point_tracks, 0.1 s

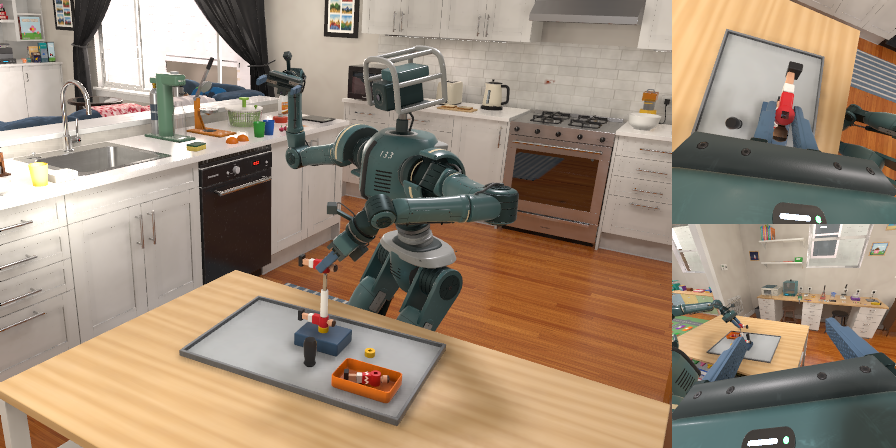R -200 -459 2043, -24 37 -90, -94 -30 12, 110. L -28 98 1476, -61 61 51, 43 -29 86, 22. Base. Camera 792, 4 -95 -32
0: (286.1, 79.6, 2.151)
1: (293.2, 90.8, 2.035)
2: (256.8, 80.0, 2.051)
10: (354.8, 234.1, 1.415)
11: (327.5, 260.9, 1.494)
12: (319.6, 266.9, 1.458)
base: (0.000, 0.000, 0.000)

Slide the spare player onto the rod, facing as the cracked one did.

0: (286.0, 79.6, 2.151)
1: (293.1, 90.8, 2.035)
2: (256.8, 80.1, 2.052)
10: (354.6, 236.1, 1.417)
11: (327.1, 263.0, 1.494)
12: (319.9, 268.5, 1.461)
